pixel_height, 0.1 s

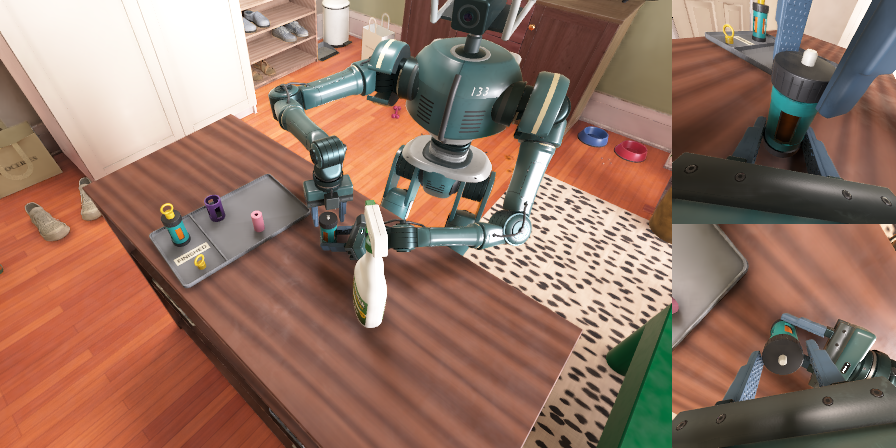R -20 705 649, -1 100 -1, 97 1 24, 57. L -20 785 648, -89 37 28, 31 1 95, 46. Base. Camera 800, 0 75 67, 100 0 0

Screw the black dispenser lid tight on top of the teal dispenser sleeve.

R327218094500500500483 L328239009500500499491 B500500500
